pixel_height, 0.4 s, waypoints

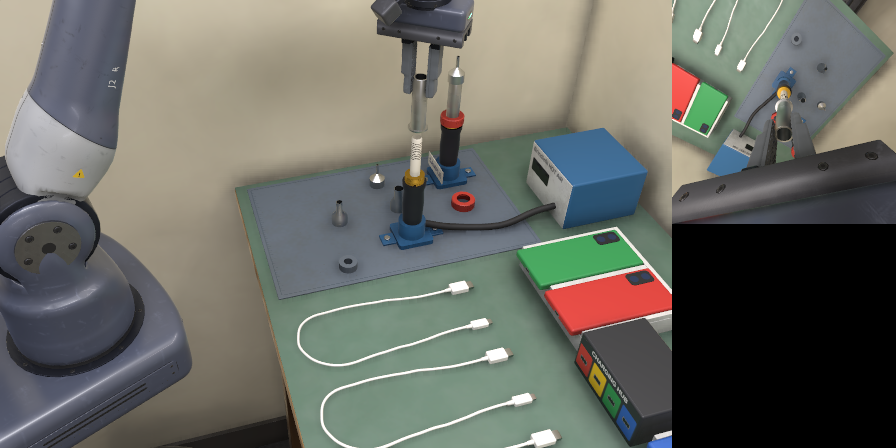R 101 488 843, 0 100 0, -92 -1 39, 20. Base. Camera 760, -2 66 76, 100 2 0

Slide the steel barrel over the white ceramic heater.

R419090261499500500480 B500500500
